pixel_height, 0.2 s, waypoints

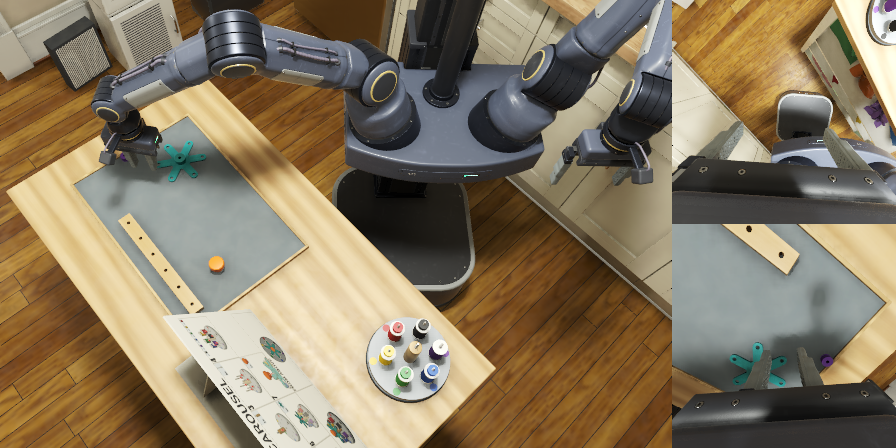R -387 1110 709, 1 100 0, -99 1 16, 34. L 512 890 560, 0 100 0, -100 0 -1, 110. Base. Camera 1185, 4 89 45, 100 -5 0

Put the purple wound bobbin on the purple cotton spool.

R127152063500500501500 L586177294 B500500500
